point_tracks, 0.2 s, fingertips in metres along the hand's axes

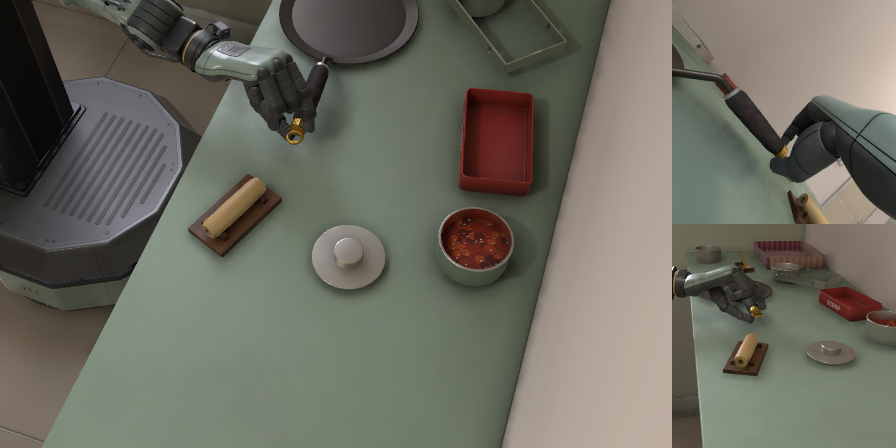R -59 -146 1351, 50 83 24, 69 -21 -70, 12, tips 21 33 149, 21 76 150, 8 54 76, -13 52 68. Camera 1122, 0 -53 -85
0: (253.3, 53.5, 1.322)
1: (288.2, 127.7, 1.363)
2: (302.6, 121.6, 1.340)
3 thumb: (0.021, 0.033, 0.149)
4 index: (0.021, 0.076, 0.150)
5 middle: (0.008, 0.054, 0.076)
6 ring: (-0.013, 0.052, 0.068)

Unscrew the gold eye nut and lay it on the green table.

0: (261.4, 49.7, 1.313)
1: (287.4, 126.4, 1.363)
2: (305.9, 121.4, 1.340)
3 thumb: (0.020, 0.029, 0.149)
4 index: (0.020, 0.080, 0.150)
